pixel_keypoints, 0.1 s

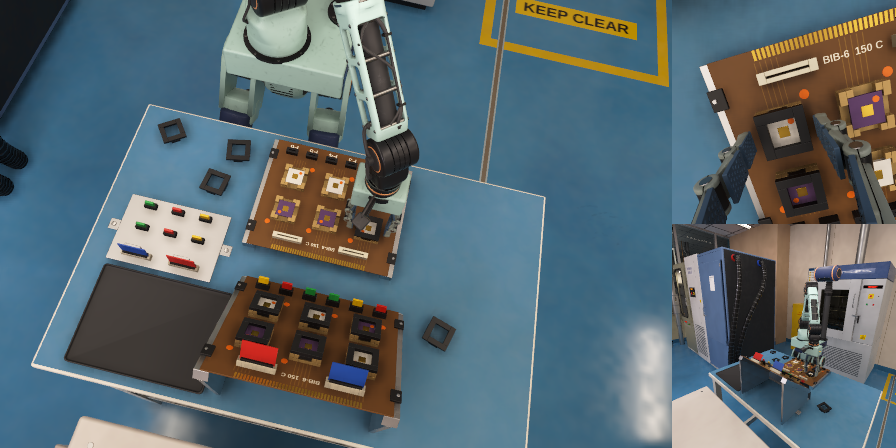R 70 -1 1106, -7 40 91, -97 -23 3, 66. Base. Camera 1918, 7 -40 -91

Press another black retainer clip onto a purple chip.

R542454487
